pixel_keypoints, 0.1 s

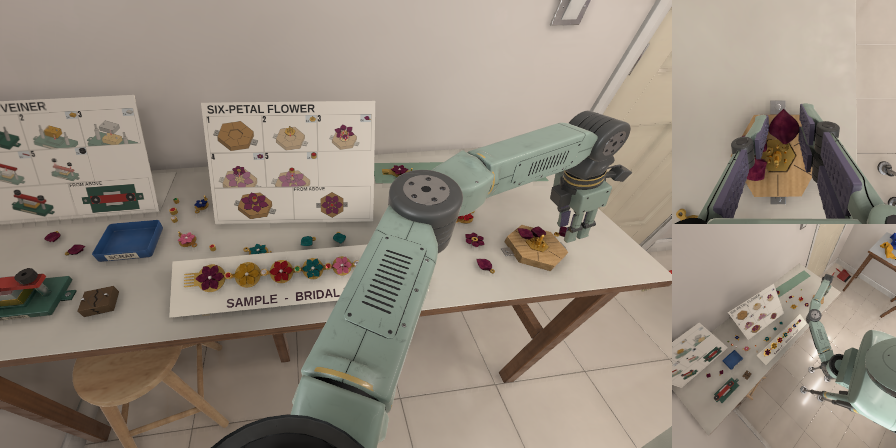R 530 6 685, 36 64 68, 12 69 -71, 32. Base. Camera 568, 0 -71 -70

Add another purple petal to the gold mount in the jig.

R731450523716494516729515525 B500500500
